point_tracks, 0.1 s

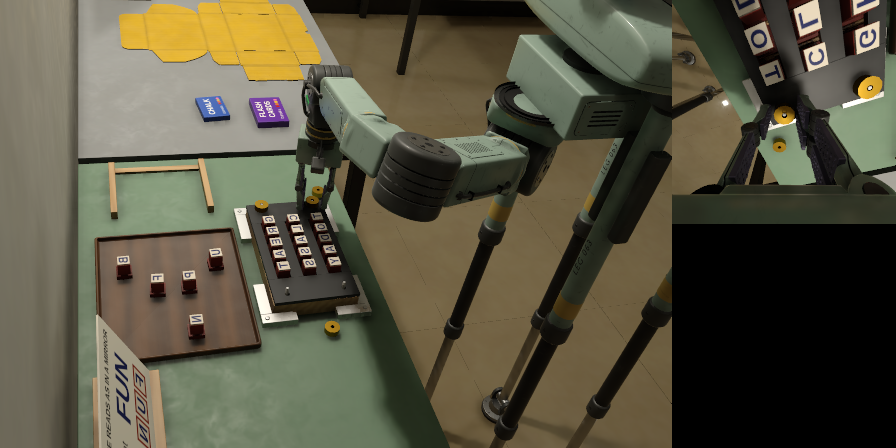R -44 -51 1343, -14 76 63, -99 -15 -4, 32. Base. Camera 879, 14 -76 -63
0: (319.8, 145.2, 1.268)
1: (325.5, 198.9, 1.344)
2: (298.7, 194.8, 1.342)
base: (0.000, 0.000, 0.000)

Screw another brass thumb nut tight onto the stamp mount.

0: (319.9, 145.0, 1.267)
1: (321.1, 200.1, 1.339)
2: (303.2, 193.2, 1.347)
